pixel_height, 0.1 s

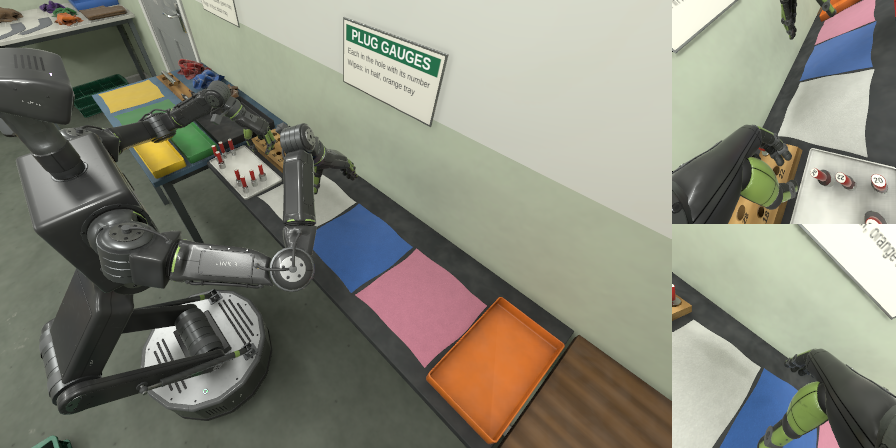R -23 616 701, 0 100 0, 77 0 64, 96, tips 15 -12 123, 21 106 124, 4 106 125, -13 107 122, -28 104 102. L -276 673 942, 0 100 1, -100 0 6, 27, tips 15 -26 125, 24 -68 125, 6 -68 126, -10 -40 66, -21 -39 60. Base. Camera 794, -1 75 66, 100 1 0

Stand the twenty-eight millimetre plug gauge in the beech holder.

R330181178500500500500 L257155111500503501501i500500500m500499500r500500500l500500500
